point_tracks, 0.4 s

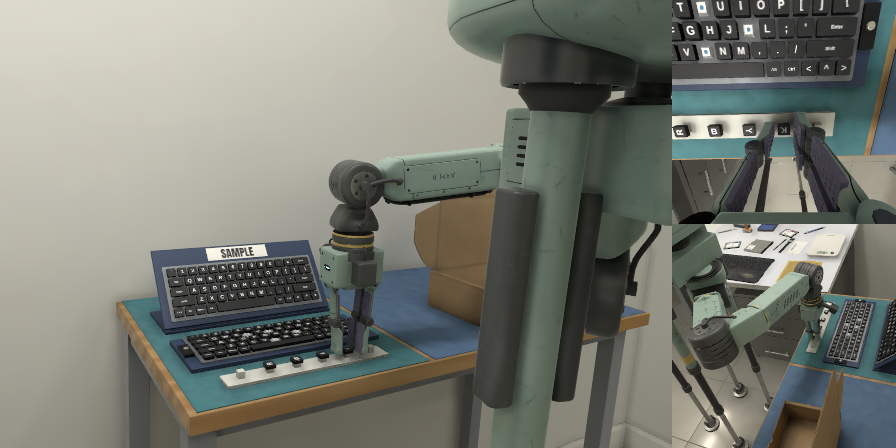R 18 181 880, -5 98 17, 87 -4 49, 24. Camera 352, 5 -98 -17
0: (350.5, 264.6, 0.860)
1: (334.1, 341.3, 0.870)
2: (358.4, 337.3, 0.891)

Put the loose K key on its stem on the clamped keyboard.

0: (350.5, 264.5, 0.860)
1: (338.4, 340.7, 0.873)
2: (354.2, 337.8, 0.888)
